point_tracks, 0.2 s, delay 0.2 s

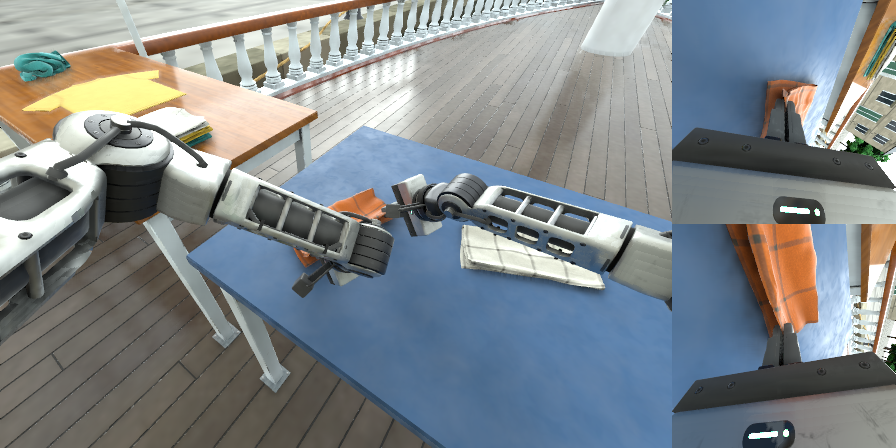R 120 -29 654, -41 6 91, -39 -92 -11, 2. L -43 51 575, -41 7 91, -39 -91 -10, 2. Base. Head 2 45. Camera 1272, 0 -71 -71
0: (423.9, 203.6, 0.544)
1: (389.4, 214.8, 0.655)
2: (385.8, 205.8, 0.653)
10: (338.8, 248.9, 0.466)
11: (311.4, 243.3, 0.574)
12: (315.9, 253.4, 0.577)
base: (0.000, 0.000, 0.000)
head: (0.036, 0.787)

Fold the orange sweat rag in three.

0: (423.9, 203.9, 0.544)
1: (390.6, 217.9, 0.656)
2: (384.6, 202.9, 0.652)
10: (338.5, 249.1, 0.466)
11: (310.2, 240.8, 0.573)
12: (316.7, 255.4, 0.577)
